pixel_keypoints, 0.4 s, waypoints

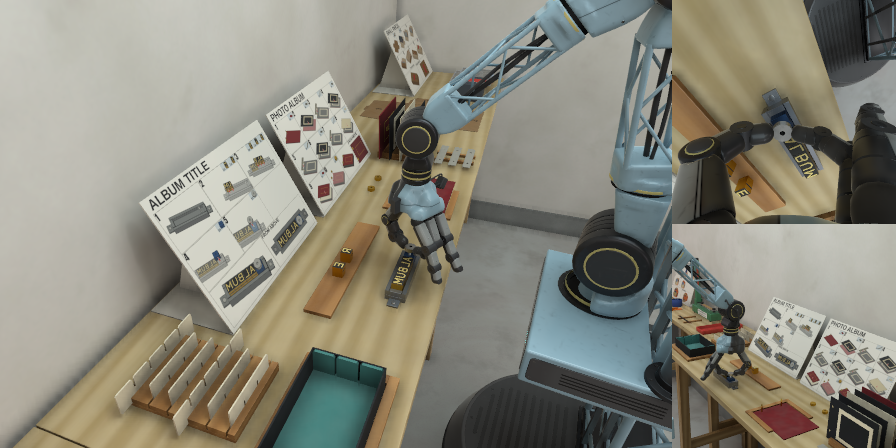R 167 58 1078, 2 85 53, 63 40 -66, 20, tips 0 -25 158, 30 105 172, 0 19 160, -30 100 173. Base. Camera 681, 0 -84 -54

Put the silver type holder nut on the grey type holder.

R577472503569537499577545509t500503499i500505496m500496498r500500499 B500500500
